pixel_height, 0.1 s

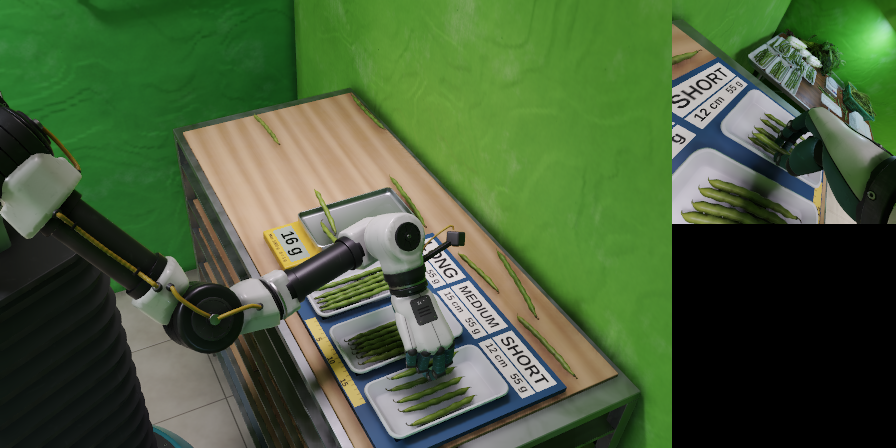R 150 911 725, 0 100 0, 44 0 -90, 6, tips 14 35 125, 23 57 125, 6 56 126, -10 41 63, -21 39 57. Base. Camera 966, 0 65 76, 100 0 0

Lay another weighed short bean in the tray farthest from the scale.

R432373044500498500494t500504499i500499500m500498499r500500500l500500500 B500500500
